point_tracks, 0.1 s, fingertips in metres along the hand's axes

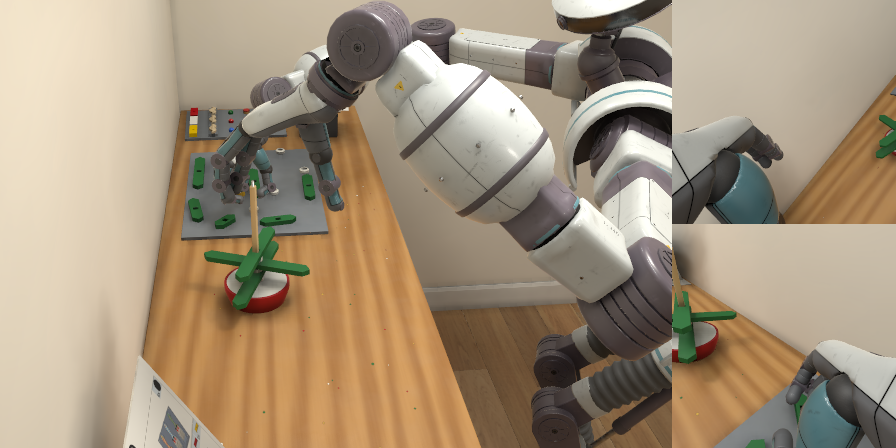R -194 -52 1808, 19 97 18, -84 25 -49, 19, tips 25 31 133, 25 86 135, 9 54 93. L -71 -42 1059, -2 87 49, 97 14 -21, 119, tips 21 14 152, 30 -130 154, 6 -130 154. Base. Camera 904, 1 -87 -49
0: (238.5, 148.3, 1.787)
1: (257.1, 198.2, 1.817)
2: (241.8, 202.3, 1.798)
3 thumb: (0.025, 0.031, 0.133)
4 index: (0.025, 0.086, 0.135)
5 middle: (0.009, 0.054, 0.093)
10: (279.8, 106.2, 1.000)
11: (332.0, 197.9, 1.045)
12: (232.3, 184.7, 1.074)
13 thumb: (0.021, 0.014, 0.152)
14 index: (0.030, -0.130, 0.154)
15 middle: (0.006, -0.130, 0.154)
base: (0.000, 0.000, 0.000)

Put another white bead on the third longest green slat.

0: (234.1, 148.4, 1.831)
1: (254.6, 195.7, 1.867)
2: (240.9, 200.7, 1.844)
3 thumb: (0.025, 0.030, 0.133)
5 middle: (0.009, 0.054, 0.092)
10: (279.4, 106.5, 1.001)
11: (331.7, 198.1, 1.045)
12: (232.1, 185.0, 1.074)
